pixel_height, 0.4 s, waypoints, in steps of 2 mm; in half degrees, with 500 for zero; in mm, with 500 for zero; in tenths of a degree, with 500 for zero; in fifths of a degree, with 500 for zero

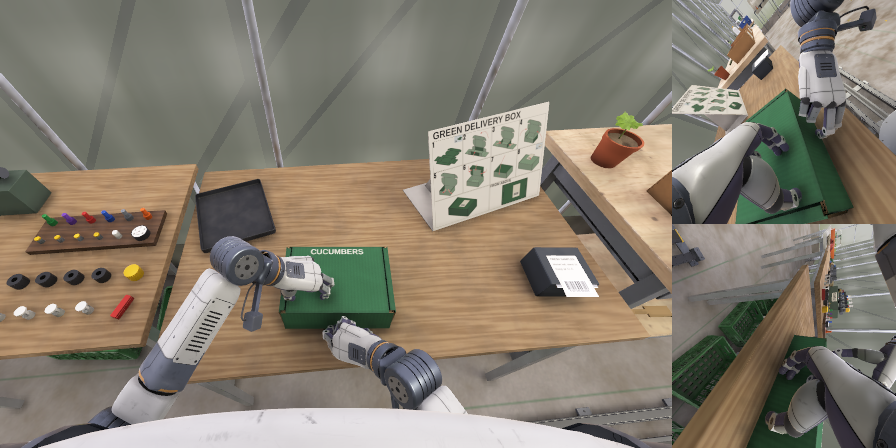R 35 693 212, 6 74 67, -100 5 4, 56, tips 15 11 124, 24 83 125, 7 82 125, -10 41 66, -21 39 59. L -66 623 274, -1 100 10, -99 1 -17, 56, tips 14 -11 124, 23 -81 125, 6 -83 125, -10 -40 66, -22 -39 60. Base. Head 0 53. Camera 1524, 0 79 61, 100 0 0

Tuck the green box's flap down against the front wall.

R350326415498501499501t499501499i500500500m498504502r500500500l499500500 L306297442498501501501t504498501i502493501m500500501r500500500l500500500 B500500500
